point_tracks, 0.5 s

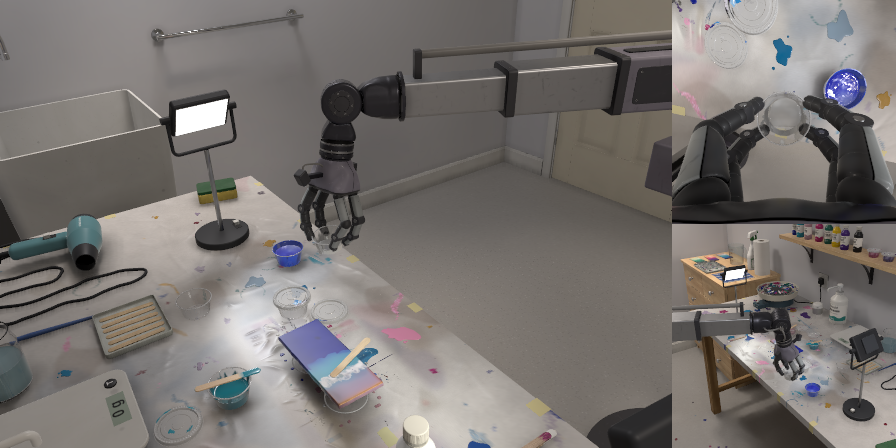R -13 23 1004, -9 94 34, -73 -29 62, 42, tips 18 -29 147, 18 29 147, -18 26 146, -18 -26 146. Camera 572, -7 -88 -48
0: (333.5, 172.4, 0.963)
1: (340.2, 240.4, 0.984)
2: (316.3, 230.3, 1.023)
3: (0.018, -0.029, 0.147)
4: (0.018, 0.029, 0.147)
5: (-0.018, 0.026, 0.146)
6: (-0.018, -0.026, 0.146)

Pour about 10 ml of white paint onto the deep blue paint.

0: (385.8, 191.7, 0.871)
1: (376.0, 265.6, 0.889)
2: (359.9, 253.7, 0.924)
3: (0.018, -0.025, 0.146)
4: (0.018, 0.021, 0.145)
5: (-0.018, 0.020, 0.145)
6: (-0.018, -0.020, 0.145)
